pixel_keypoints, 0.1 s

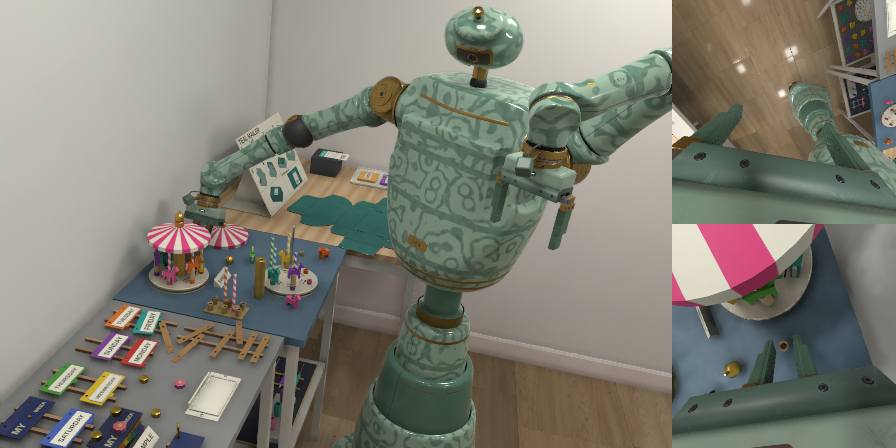R -405 65 1915, -23 97 6, -93 -24 28, 25. L 327 7 1129, -10 90 42, -65 -38 66, 110. Base. Camera 948, 11 -90 -42

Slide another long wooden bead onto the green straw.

R371475501369537502356531502 L702408500 B500500500
